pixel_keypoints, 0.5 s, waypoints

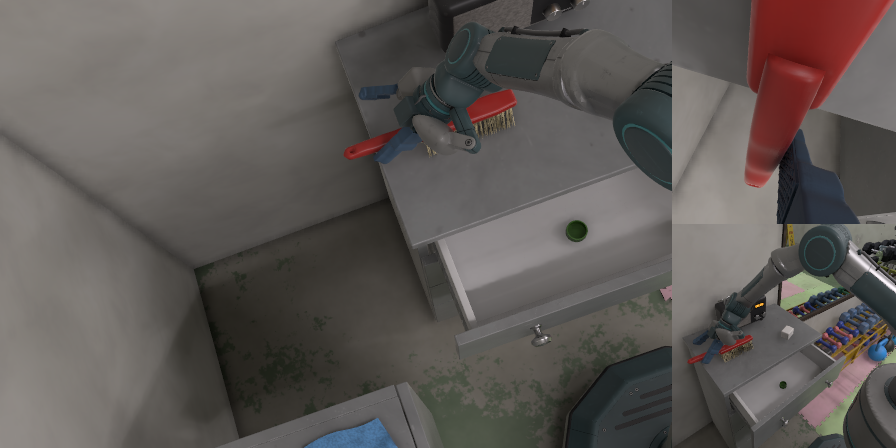R 76 -113 1218, -48 44 76, 30 90 -32, 90. Camera 1182, -17 -29 -94

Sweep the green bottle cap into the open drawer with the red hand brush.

R618298436558320442583415440
